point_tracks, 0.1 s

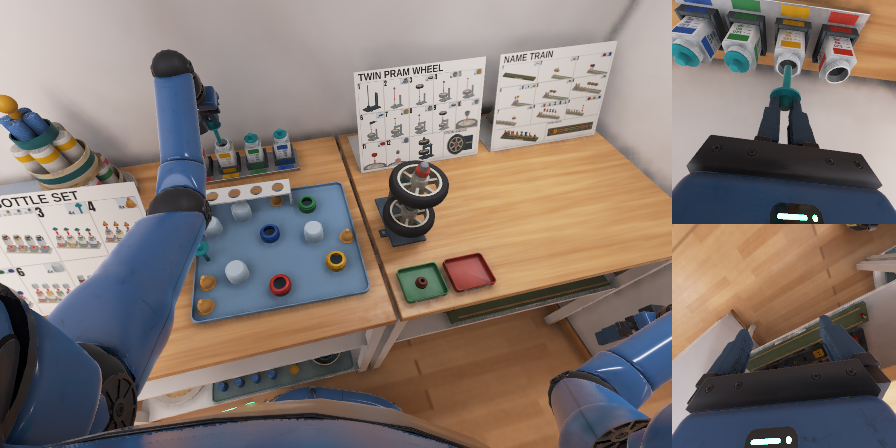R 679 274 708, 0 57 82, -99 -10 7, 94. L -349 -293 843, -6 10 99, -99 11 -7, 16. Base. Head 7 55. Camera 1509, 0 -57 -82
0: (671.4, 324.5, 0.610)
1: (650.7, 343.0, 0.704)
2: (599.1, 336.8, 0.712)
10: (192.4, 95.6, 0.724)
11: (203.2, 118.6, 0.842)
12: (216.5, 117.5, 0.845)
base: (0.000, 0.000, 0.000)
head: (0.124, 0.959)

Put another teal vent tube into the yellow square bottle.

0: (671.6, 324.7, 0.609)
1: (650.8, 343.2, 0.704)
2: (599.2, 336.9, 0.712)
10: (193.1, 94.4, 0.733)
11: (204.9, 116.9, 0.851)
12: (215.5, 116.0, 0.853)
